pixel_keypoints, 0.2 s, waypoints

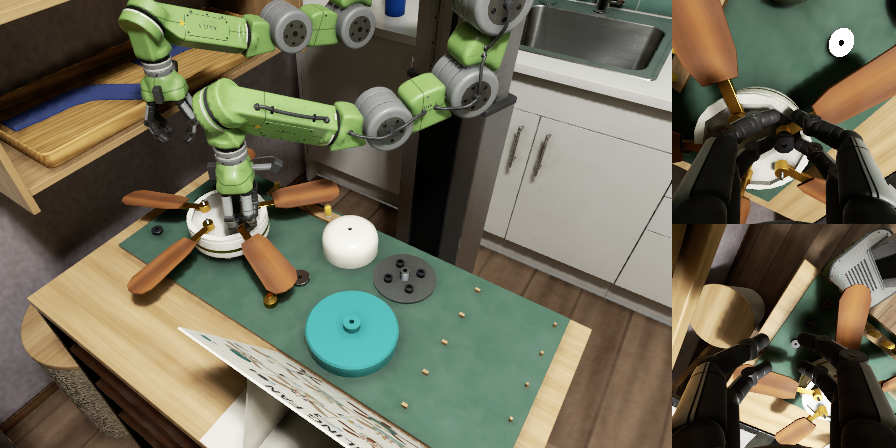R -359 -207 1117, 3 73 69, 100 -2 -2, 31, tips 19 -24 146, 18 23 147, -18 24 146, -18 -23 147. L -186 -14 1002, 3 73 69, 4 69 -73, 11, tips 19 15 145, 18 -13 145, -18 -18 146, -18 18 146. Base. Camera 786, -3 -72 -69

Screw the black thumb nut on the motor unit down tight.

R328291500330363500355363500t500500500i500500500m500500500r500500500 L396422493404497498409487489t500476486i500533479m500539477r500462477 B500500500
